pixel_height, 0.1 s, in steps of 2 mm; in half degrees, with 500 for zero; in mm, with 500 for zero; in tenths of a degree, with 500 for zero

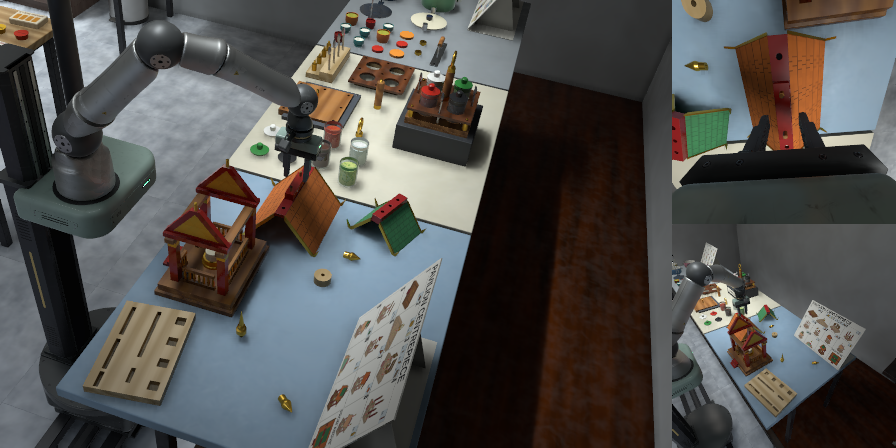R 5 1120 1453, 0 100 0, -95 0 31, 42. Base. Camera 2149, 6 66 75, 100 -10 0

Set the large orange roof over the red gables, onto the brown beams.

R295180502500501500500 B500500500
